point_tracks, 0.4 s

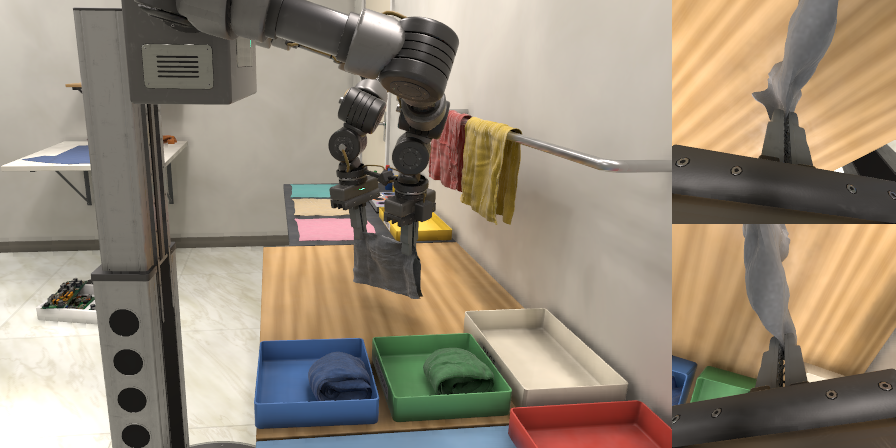R 154 50 1185, 3 91 42, 73 -30 62, 4. L 56 20 1287, 14 94 31, -73 31 -61, 3. Base. Camera 537, 1 -96 -28
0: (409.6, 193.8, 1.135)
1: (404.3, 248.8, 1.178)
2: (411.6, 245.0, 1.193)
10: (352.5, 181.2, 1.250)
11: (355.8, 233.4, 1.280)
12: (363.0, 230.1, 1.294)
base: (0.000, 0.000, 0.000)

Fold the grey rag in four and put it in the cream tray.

0: (417.3, 186.3, 1.117)
1: (416.7, 240.5, 1.167)
2: (423.4, 236.8, 1.178)
10: (363.8, 173.1, 1.242)
11: (370.8, 224.6, 1.278)
12: (377.3, 221.3, 1.288)
